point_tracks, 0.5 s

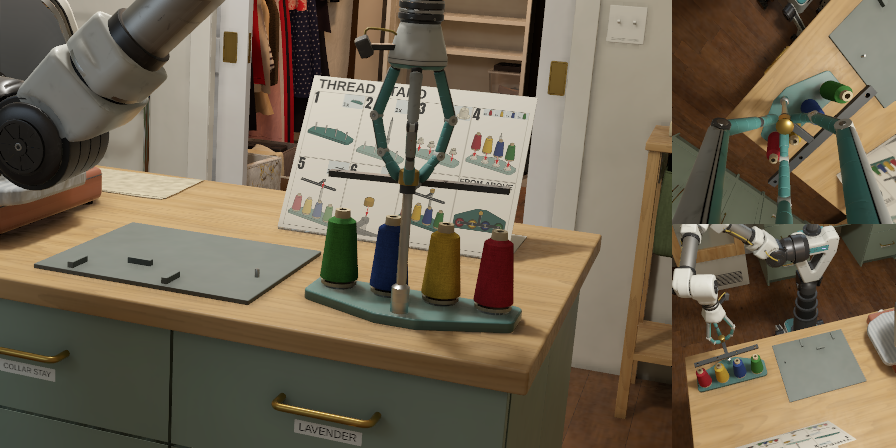R 99 -68 1505, -6 97 24, 9 -24 97, 22, tips 0 -16 199, 15 9 199, -15 9 200. Base. Camera 1414, 6 -97 -25
0: (414.9, 84.3, 1.476)
1: (407.9, 175.8, 1.484)
2: (408.7, 169.9, 1.525)
3: (0.000, -0.016, 0.199)
4: (0.015, 0.009, 0.199)
5: (-0.015, 0.009, 0.200)
base: (0.000, 0.000, 0.000)

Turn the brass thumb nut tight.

0: (415.7, 83.0, 1.475)
1: (403.5, 174.6, 1.482)
2: (413.3, 168.4, 1.527)
3: (0.000, -0.020, 0.199)
4: (0.018, 0.012, 0.200)
5: (-0.019, 0.011, 0.200)
